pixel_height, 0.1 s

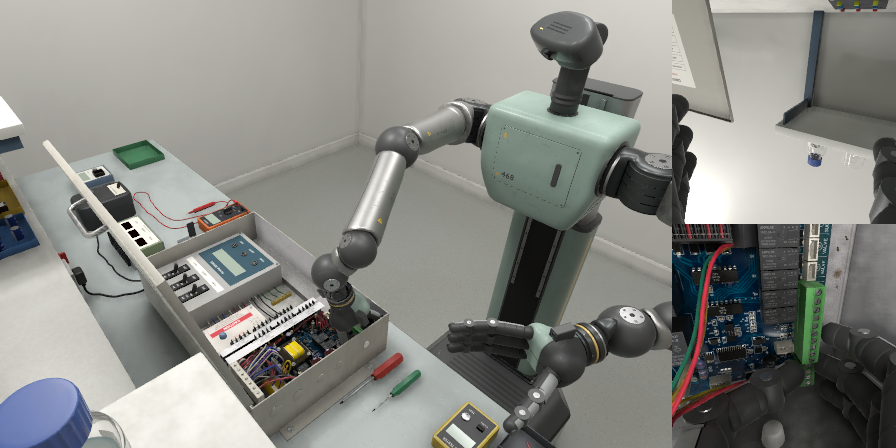R 52 822 711, 29 95 9, 68 -26 69, 5, tips 0 5 137, 23 34 147, 0 28 148, -23 33 147. L 205 540 401, -96 8 -27, 28 0 -96, 126, tips 0 76 145, 23 -74 147, 0 -74 147, -23 -74 147. Camera 874, 0 57 82, 100 1 0

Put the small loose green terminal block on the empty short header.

R359339051500500500495t500501500i500500500m500495499r500499500 L483376333t500499500i500500500m500500500r500500500
